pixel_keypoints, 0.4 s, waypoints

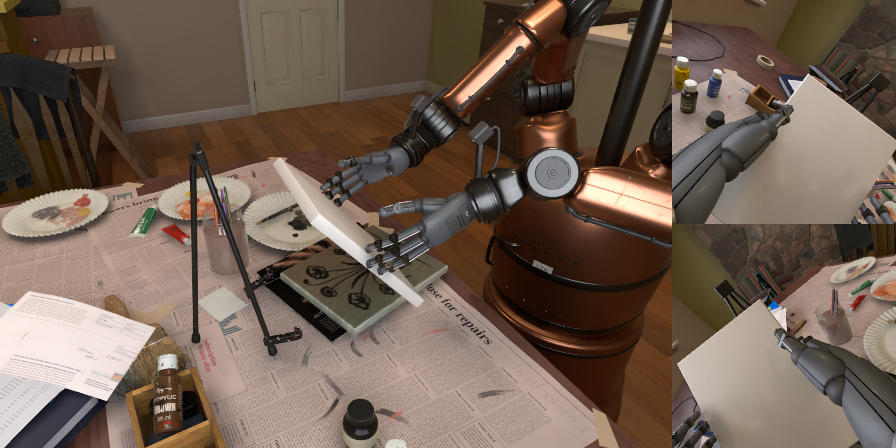R 52 -52 754, -17 68 -71, -93 13 35, 31, tips 58 74 73, 27 113 88, 5 121 93, -18 114 89. L 78 -10 675, -76 -7 64, 49 -72 50, 31, tips 57 -74 72, 28 -113 88, 4 -121 94, -18 -114 90. Camera 1315, -1 -85 -52

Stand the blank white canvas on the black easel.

R517378520519427517497429504t500500500i500500500m501490507r501491507 L597472549530443527518464535t500500500i500500500m501510507r501508507
